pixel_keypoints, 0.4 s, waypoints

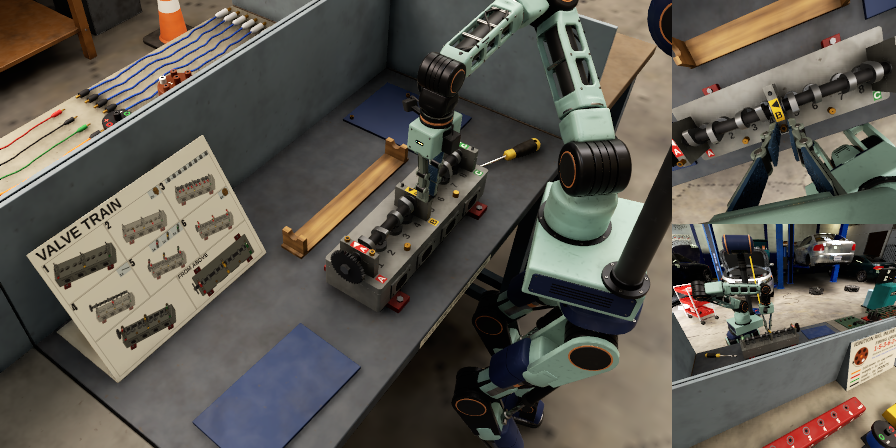R 191 -73 1420, 0 70 72, 67 -53 51, 16. Base. Camera 1140, 0 -70 -72

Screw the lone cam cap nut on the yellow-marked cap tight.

R595380500585454499594439501 B500500500
